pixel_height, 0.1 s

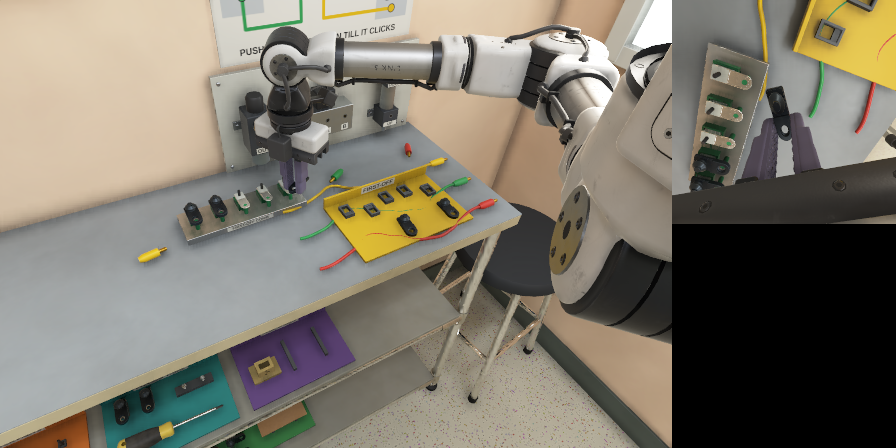R -58 464 580, 1 100 0, 88 -1 -47, 15. Base. Camera 561, 2 69 72, 100 -3 0

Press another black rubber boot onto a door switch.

R277182095500456501485 B500500500
